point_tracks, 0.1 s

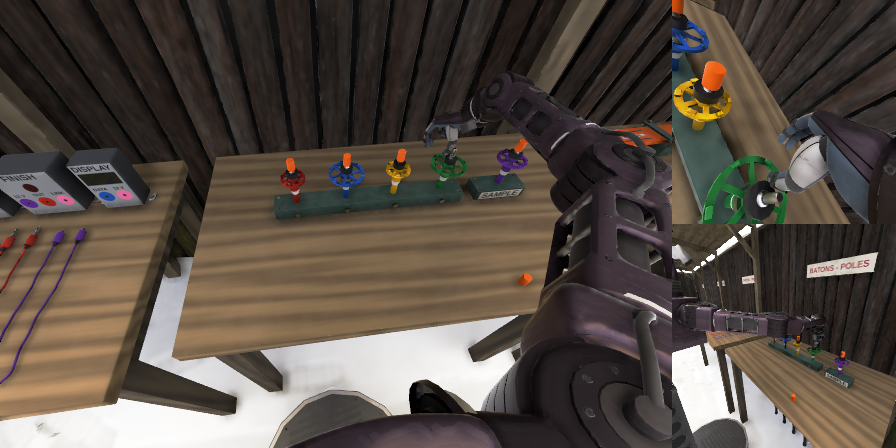R 259 -194 690, 0 62 79, -55 -66 52, 39, tips 10 16 104, 20 68 105, 5 68 105, -8 34 55, -18 33 50. Base. Camera 560, 0 -62 -79
0: (452.5, 101.4, 0.596)
1: (445.4, 153.1, 0.675)
2: (428.2, 141.3, 0.706)
3: (0.010, 0.016, 0.104)
4: (0.020, 0.068, 0.105)
5: (0.005, 0.068, 0.105)
6: (-0.008, 0.034, 0.055)
7: (-0.018, 0.033, 0.050)
base: (0.000, 0.000, 0.000)

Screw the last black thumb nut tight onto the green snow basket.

0: (456.3, 101.8, 0.598)
1: (450.5, 154.5, 0.674)
2: (430.0, 140.5, 0.710)
3: (0.009, 0.004, 0.104)
6: (-0.008, 0.034, 0.054)
